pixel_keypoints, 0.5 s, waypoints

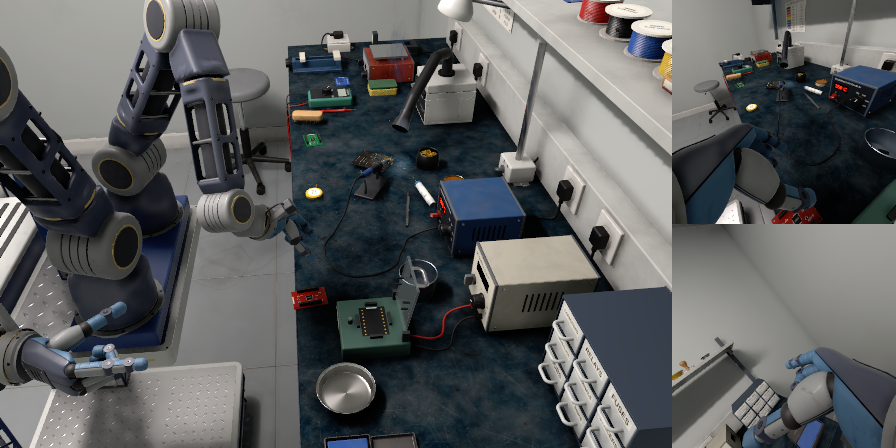R -243 131 634, 86 -35 37, 51 51 -69, 61, tips 13 -11 103, 13 89 104, 5 37 63, -9 34 56. L -48 41 1064, 66 66 37, -3 51 -86, 38, tips 13 -4 104, 13 -74 105, 5 -37 62, -9 -34 55. Camera 809, -3 -78 -62

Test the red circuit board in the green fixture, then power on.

R184737500285635497302699502t500500500i500500500m500500500r500500500 L407533488454591513452564504t500499500i500500500m500500500r500500500
